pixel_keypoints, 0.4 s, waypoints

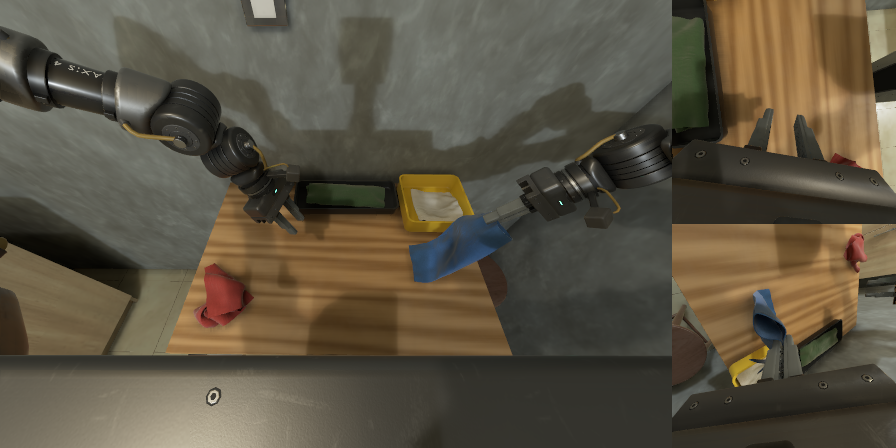R 334 -10 489, -61 44 65, -79 -36 -50, 3. L -98 -2 547, 42 59 69, -33 81 -49, 30. Base. Head 0 55. Camera 602, 0 -57 -82

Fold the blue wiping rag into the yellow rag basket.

R735381337667456389660453402 L426445500 B500500500
